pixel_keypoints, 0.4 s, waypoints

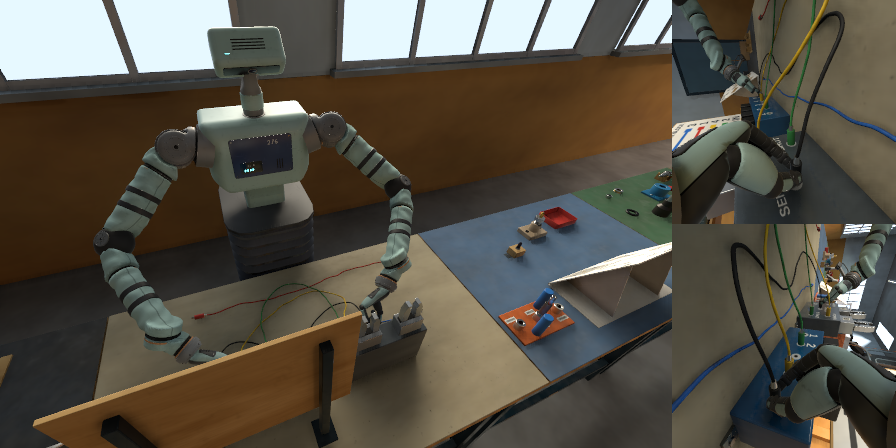R -281 409 758, 24 97 -5, 94 -22 26, 1, tips 13 31 104, 15 50 105, 5 38 53. L 110 299 874, 16 98 -9, 96 -13 25, 0, tips 14 -31 104, 15 -49 105, 5 -38 52. Base. Camera 863, 3 -77 -64

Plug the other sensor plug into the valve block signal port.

R377675497381750495393743498t500499500i500502500m500500501 L530593497542654498533658496t500501500i500499500m500500500 B500500500
